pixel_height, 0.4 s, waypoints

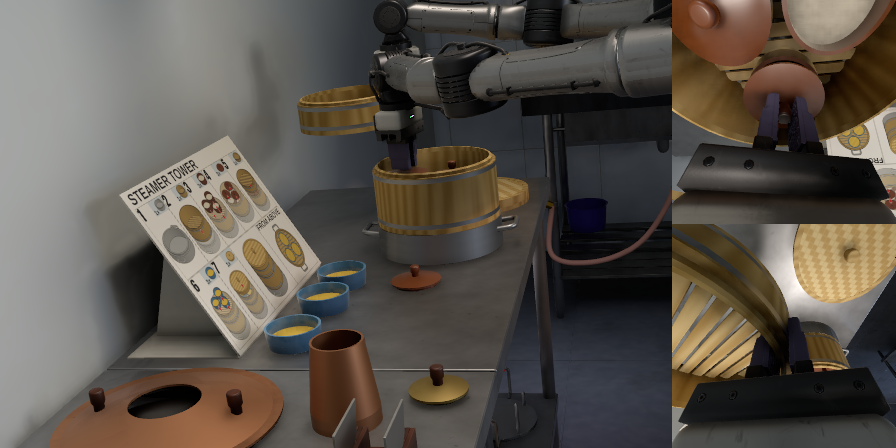R 103 304 2025, 0 100 0, 100 0 -1, 13. L 81 385 1752, 0 100 0, -53 0 -85, 15. Base. Camera 557, -3 27 96, 99 13 0

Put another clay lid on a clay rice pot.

R400096255500500501487 L403170155500500500515 B500500500
